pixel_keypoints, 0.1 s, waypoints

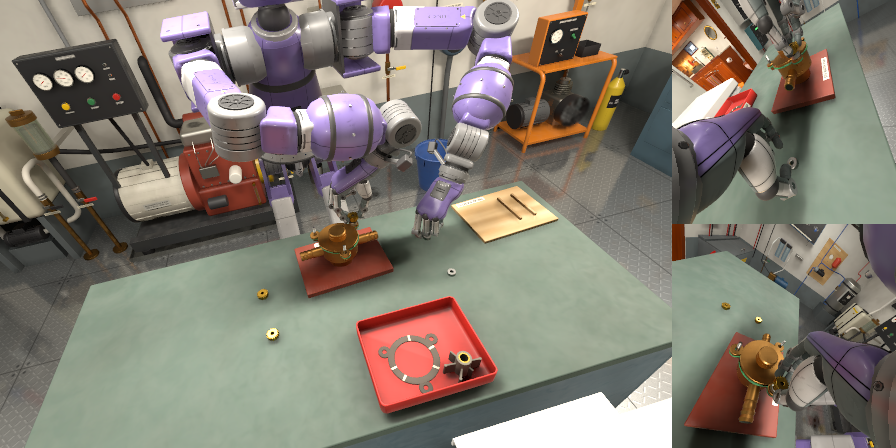R 37 -22 764, 12 74 66, -99 11 5, 16, tips 14 30 124, 25 61 125, 6 61 125, -10 43 55. L 223 18 823, 12 74 66, 69 -54 48, 16, tips 17 -26 106, 17 -69 108, 6 -44 74, -10 -40 66. Base. Camera 607, -12 -74 -66

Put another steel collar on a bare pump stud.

R510416498519487492512482504t506521493i498489496m500492496r500500500 L594450500596503502585517498t500500500i500500500m500500500r500500500 B500500500
